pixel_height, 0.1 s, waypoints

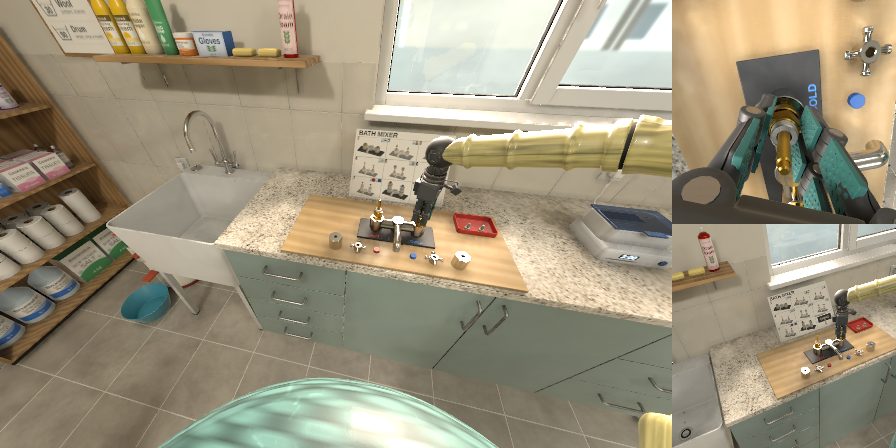R 300 500 603, 1 100 0, -60 0 -80, 27. Base. Camera 612, 0 66 75, 100 0 0

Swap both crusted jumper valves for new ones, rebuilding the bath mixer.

R421215113500533500473 B500500500
